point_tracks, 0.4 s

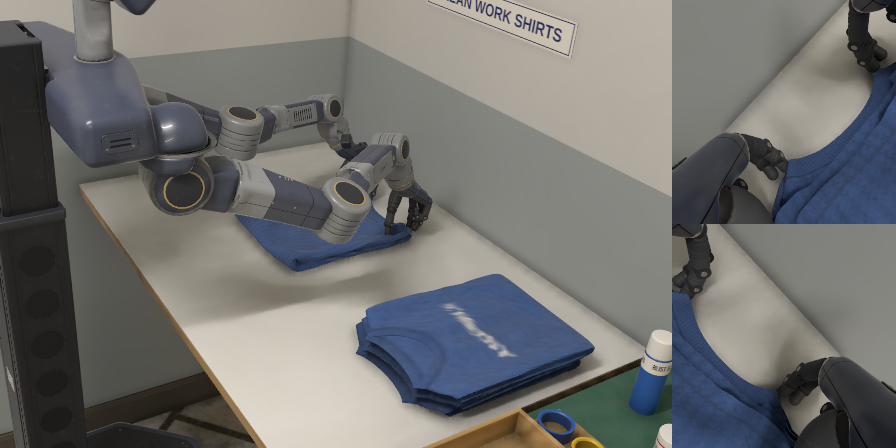R 148 7 1849, -16 91 39, 70 -17 69, 69, tips 15 5 125, 24 89 125, 6 88 125, -10 40 66, -21 39 59. L 43 -75 1985, -19 88 43, -92 -1 -38, 70, tips 15 -4 124, 24 -89 126, 6 -90 125, -10 -40 66, -21 -39 59. Base. Camera 1692, 7 -88 -47
0: (410.3, 177.3, 1.802)
1: (387.0, 229.4, 1.818)
2: (412.2, 222.8, 1.879)
3: (0.015, 0.005, 0.125)
4: (0.024, 0.089, 0.125)
5: (0.006, 0.088, 0.125)
6: (-0.010, 0.040, 0.066)
7: (-0.021, 0.039, 0.059)
10: (362.2, 147.3, 1.934)
11: (335.5, 192.0, 1.968)
12: (369.1, 192.9, 2.003)
13: (0.015, -0.004, 0.124)
14: (0.024, -0.089, 0.126)
15: (0.006, -0.090, 0.125)
16: (-0.010, -0.040, 0.066)
17: (-0.021, -0.039, 0.059)
base: (0.000, 0.000, 0.000)

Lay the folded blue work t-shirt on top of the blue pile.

0: (409.3, 178.2, 1.802)
1: (388.9, 229.2, 1.823)
2: (406.7, 225.3, 1.868)
3: (0.015, 0.019, 0.125)
4: (0.024, 0.075, 0.126)
5: (0.006, 0.076, 0.125)
7: (-0.021, 0.040, 0.059)
10: (361.2, 148.1, 1.933)
11: (338.0, 192.5, 1.971)
12: (362.2, 193.7, 1.997)
13: (0.016, -0.019, 0.124)
14: (0.023, -0.080, 0.126)
15: (0.006, -0.079, 0.125)
16: (-0.010, -0.040, 0.065)
17: (-0.021, -0.039, 0.060)
